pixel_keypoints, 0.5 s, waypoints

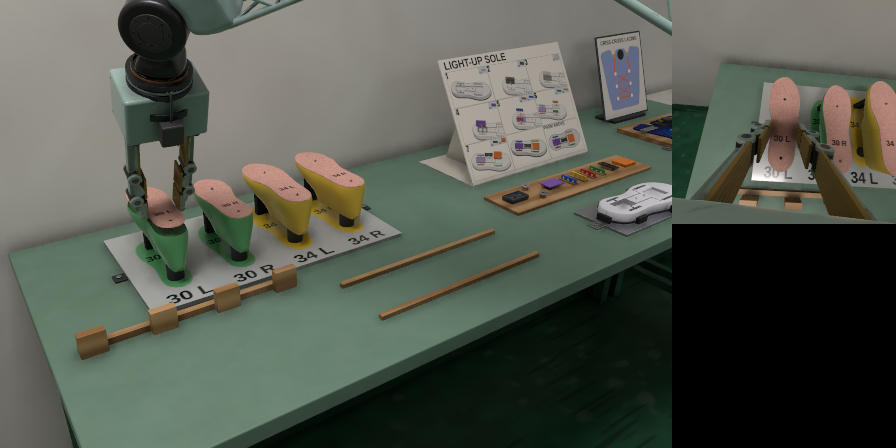R -292 -42 1028, -20 66 73, 86 -23 45, 49. Camera 570, 0 -89 -45

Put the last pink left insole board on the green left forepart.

R326386504309471506343461501
